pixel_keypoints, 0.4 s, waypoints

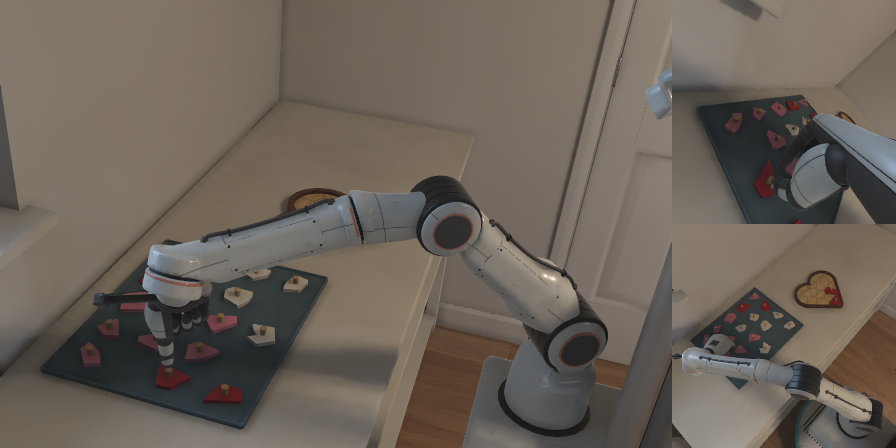R -301 225 1398, -7 86 51, -19 -51 84, 5, tips 21 47 176, 23 86 178, 9 62 105, -14 58 94, -31 56 84. Base. Camera 1775, 7 -86 -50

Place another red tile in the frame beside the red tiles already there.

R332632515334720512334703515t500499500i500500500m500500500r500500500l500500500 B500500500
